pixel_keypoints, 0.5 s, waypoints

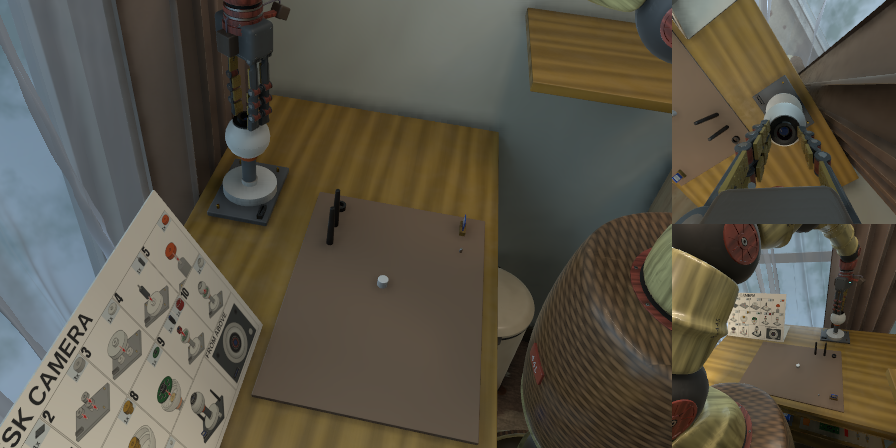R -161 -207 1106, -7 72 69, -75 -50 44, 44. Camera 829, 6 -72 -69

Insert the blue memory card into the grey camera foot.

R436207465440312468428295464
